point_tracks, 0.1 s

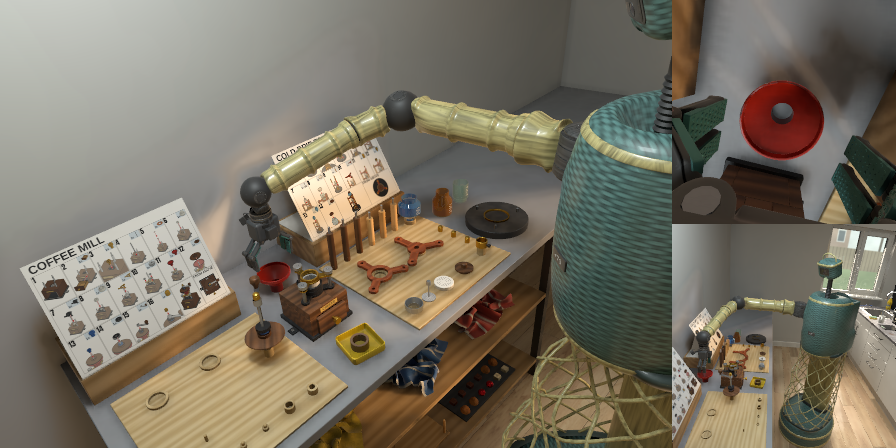R -197 106 1504, 11 84 52, 74 -42 52, 111. Base. Camera 968, -11 -85 -52
0: (262.5, 224.5, 1.441)
1: (252.1, 268.2, 1.470)
2: (287.2, 248.2, 1.538)
base: (0.000, 0.000, 0.000)

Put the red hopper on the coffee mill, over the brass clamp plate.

0: (263.0, 226.2, 1.442)
1: (252.6, 269.7, 1.471)
2: (287.4, 249.5, 1.541)
